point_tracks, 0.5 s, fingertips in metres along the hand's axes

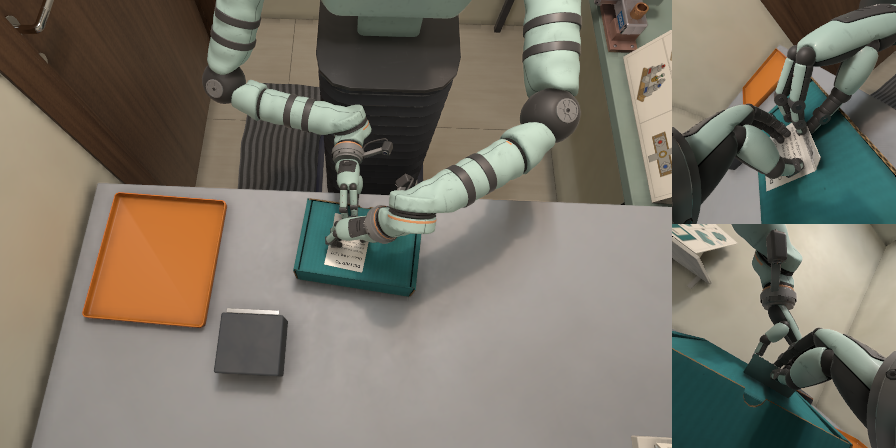R 34 -13 881, 7 97 23, -22 25 -95, 0, tips 13 35 104, 17 46 105, 3 47 104. L 30 30 881, 3 34 94, 100 -3 -2, 34, tips 12 -16 104, 18 -63 106, 4 -63 105. Base. Camera 1779, -1 -33 -94
0: (348.0, 155.4, 0.853)
1: (353.0, 215.4, 0.891)
2: (351.2, 217.8, 0.872)
3 thumb: (0.013, 0.035, 0.104)
4 index: (0.017, 0.046, 0.105)
5 middle: (0.003, 0.047, 0.104)
10: (350.1, 217.2, 0.768)
11: (363.9, 237.9, 0.880)
12: (336.5, 238.8, 0.881)
13 thumb: (0.012, -0.016, 0.104)
14 index: (0.018, -0.063, 0.106)
15 middle: (0.004, -0.063, 0.105)
base: (0.000, 0.000, 0.000)

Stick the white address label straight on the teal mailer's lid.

0: (348.4, 153.1, 0.853)
1: (354.5, 211.8, 0.902)
2: (350.5, 216.9, 0.861)
3 thumb: (0.012, 0.018, 0.104)
4 index: (0.017, 0.054, 0.105)
5 middle: (0.004, 0.055, 0.105)
10: (350.1, 219.9, 0.778)
11: (365.2, 239.8, 0.890)
12: (338.5, 240.8, 0.892)
13 thumb: (0.011, -0.016, 0.104)
14 index: (0.018, -0.061, 0.106)
15 middle: (0.003, -0.063, 0.106)
